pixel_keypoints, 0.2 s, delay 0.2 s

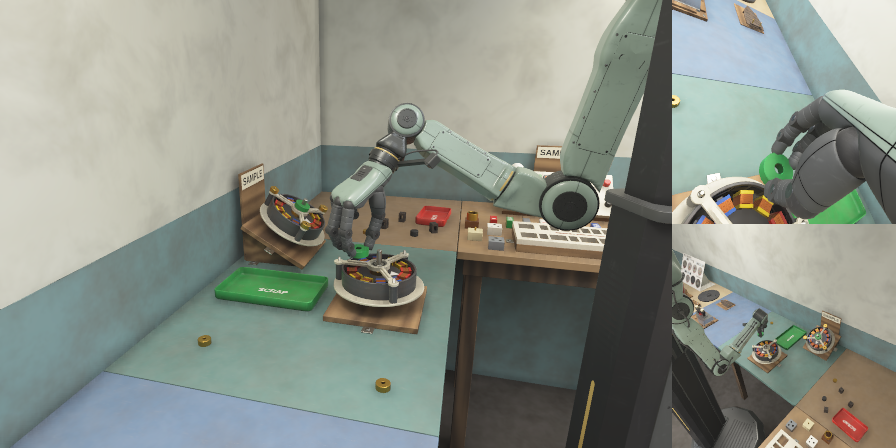R 46 41 943, -1 95 32, -84 17 -51, 28, tips 20 33 148, 32 82 150, 5 78 149, -14 52 68. Base. Camera 512, 0 -95 -32

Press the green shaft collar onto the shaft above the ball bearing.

R542432558546511552534515561t507553472i495469488m502475488r500500500
